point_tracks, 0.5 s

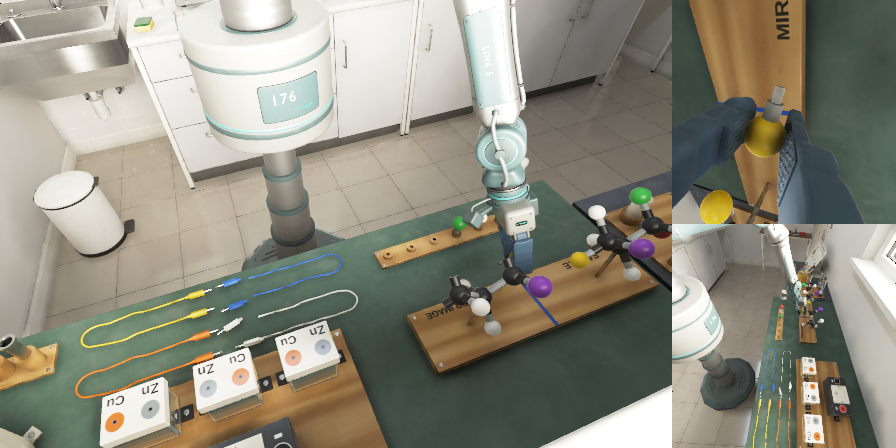R 346 69 736, 32 81 49, 3 -52 85, 25. Base. Camera 683, -4 -68 -73
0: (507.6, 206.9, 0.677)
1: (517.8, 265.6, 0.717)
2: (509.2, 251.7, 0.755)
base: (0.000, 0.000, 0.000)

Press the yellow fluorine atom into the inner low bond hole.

0: (528.2, 206.2, 0.670)
1: (520.3, 265.2, 0.719)
2: (513.5, 259.5, 0.736)
